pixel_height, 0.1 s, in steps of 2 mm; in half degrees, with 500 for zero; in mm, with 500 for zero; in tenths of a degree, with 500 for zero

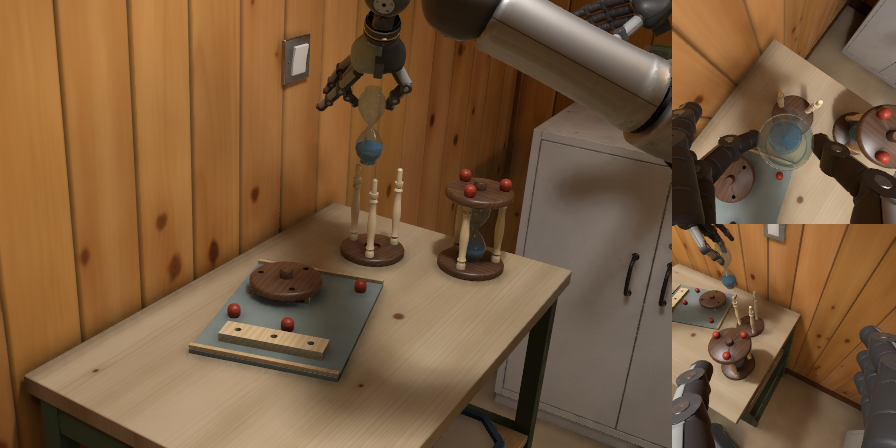R 493 288 1577, -83 55 13, 6 -15 99, 126, tips 0 -75 145, 23 74 147, 0 74 147, -23 74 147. L 83 395 1442, -3 88 48, 100 3 0, 43, tips 0 32 145, 23 -78 145, 0 -28 146, -23 -87 141. Base. Camera 1558, 2 40 91, 100 -5 0

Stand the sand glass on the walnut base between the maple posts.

R591035635500500500500 L378094582501511500485t500486497i500500500m500520494r500499500 B500500500
